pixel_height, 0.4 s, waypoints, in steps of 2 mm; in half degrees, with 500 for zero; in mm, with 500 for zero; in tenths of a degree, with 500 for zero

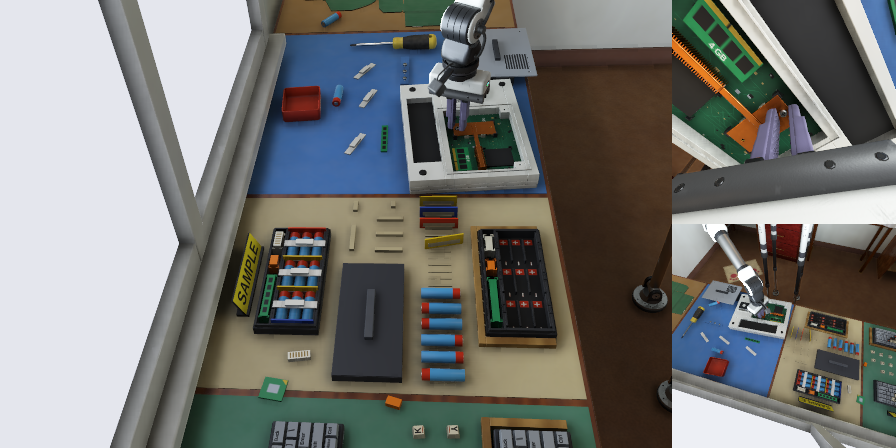R 183 874 1187, 0 100 0, -90 0 43, 13. Base. Camera 1679, -5 69 72, 100 8 0

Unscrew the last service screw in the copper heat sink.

R456124400500501500487 B500500500
